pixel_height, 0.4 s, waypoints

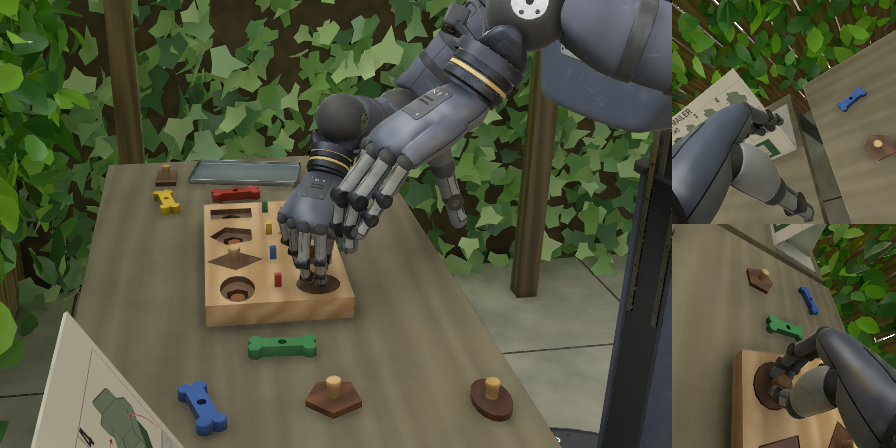R -20 543 1066, -5 100 -4, -35 -6 -94, 7, tips 15 35 124, 24 56 125, 6 57 125, -10 43 56, -22 42 51. L 64 322 736, 0 100 0, 95 0 32, 96, tips 15 12 123, 21 -106 124, 4 -106 125, -13 -107 122, -28 -104 102. Base. Camera 594, 0 40 92, 100 -1 0

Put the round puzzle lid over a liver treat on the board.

R317272051500500500508t500496500i500504500m500504500r500500500l500500500 L400222271 B500500500
